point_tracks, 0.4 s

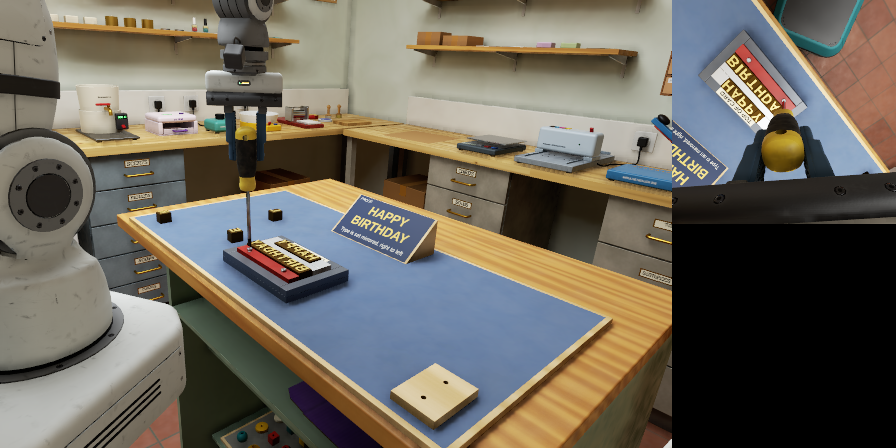R -141 -114 745, -4 94 34, -99 0 -12, 31. Base. Camera 360, 5 -94 -33
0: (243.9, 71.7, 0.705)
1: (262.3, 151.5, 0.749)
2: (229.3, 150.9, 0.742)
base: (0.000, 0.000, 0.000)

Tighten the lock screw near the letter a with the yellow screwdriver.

0: (247.1, 71.5, 0.707)
1: (256.8, 149.0, 0.765)
2: (240.6, 152.9, 0.729)
